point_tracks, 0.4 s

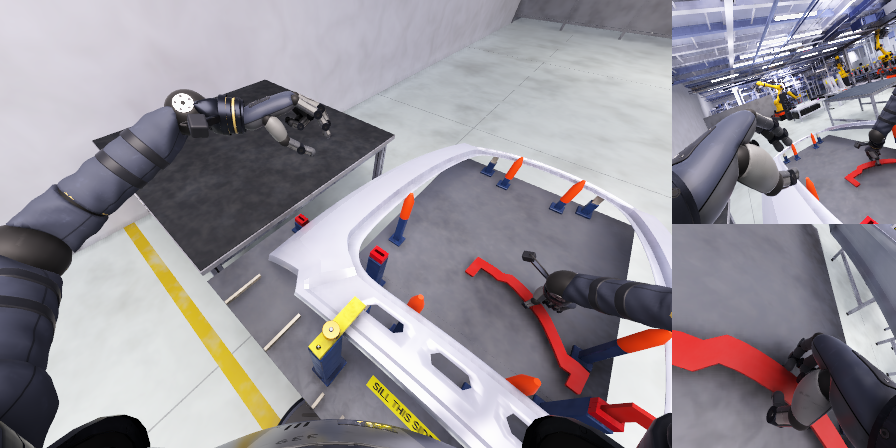R 610 246 758, -11 67 74, 93 -18 31, 20, tips 18 21 109, 17 66 108, 6 45 62, -10 43 56, -22 42 51. L -37 -163 477, 72 47 51, -65 71 26, 30, tips 15 -24 124, 24 -69 125, 6 -70 125, -10 -40 66, -21 -39 60. Base. Head 0 50. Camera 760, 0 -64 -77
0: (562.7, 283.5, 0.670)
1: (527.4, 304.1, 0.752)
2: (536.2, 300.5, 0.764)
3: (0.018, 0.021, 0.109)
4: (0.017, 0.066, 0.108)
5: (0.006, 0.045, 0.062)
6: (-0.010, 0.043, 0.056)
7: (-0.022, 0.042, 0.051)
10: (262.4, 93.9, 0.416)
11: (307.9, 149.7, 0.483)
12: (324.1, 129.2, 0.470)
13: (0.015, -0.024, 0.124)
14: (0.024, -0.069, 0.125)
15: (0.006, -0.070, 0.125)
16: (-0.010, -0.040, 0.066)
17: (-0.021, -0.039, 0.060)
base: (0.000, 0.000, 0.000)
head: (0.001, 0.874)

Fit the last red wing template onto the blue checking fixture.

0: (563.5, 283.0, 0.668)
1: (529.7, 303.2, 0.752)
2: (535.1, 300.9, 0.759)
3: (0.019, 0.043, 0.098)
4: (0.021, 0.046, 0.096)
10: (262.2, 94.2, 0.416)
11: (307.7, 150.0, 0.483)
12: (324.0, 129.4, 0.470)
15: (0.006, -0.069, 0.125)
16: (-0.010, -0.040, 0.067)
17: (-0.021, -0.039, 0.059)
